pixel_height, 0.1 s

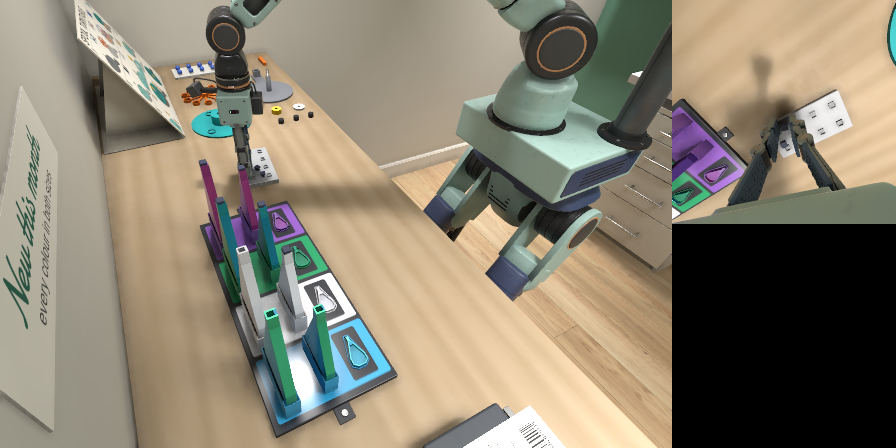R -187 505 724, -1 100 0, -11 0 99, 19. Base. Camera 543, 2 68 73, 100 -3 0

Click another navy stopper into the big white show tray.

R245164039500500500490 B500500500
